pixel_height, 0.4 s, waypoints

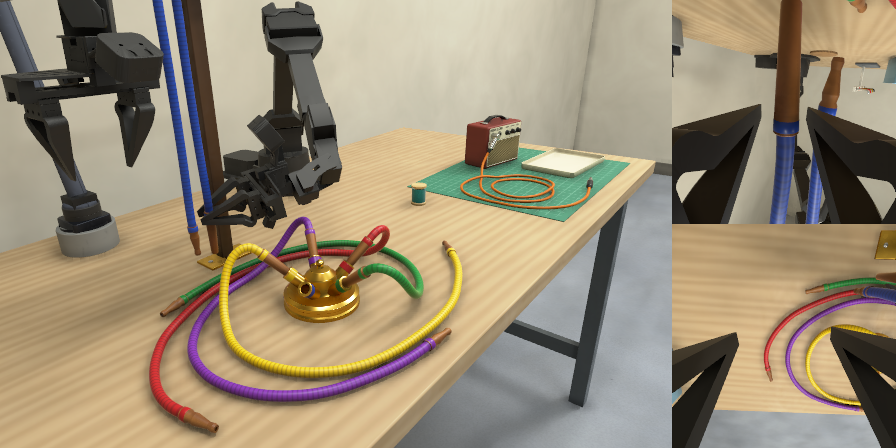R -270 143 539, -5 100 1, 61 2 80, 66. L -204 264 683, -91 19 -38, 39 2 -92, 32. Camera 378, -1 39 92, 100 4 0

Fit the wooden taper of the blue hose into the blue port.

R102163234500500500500 L203217108
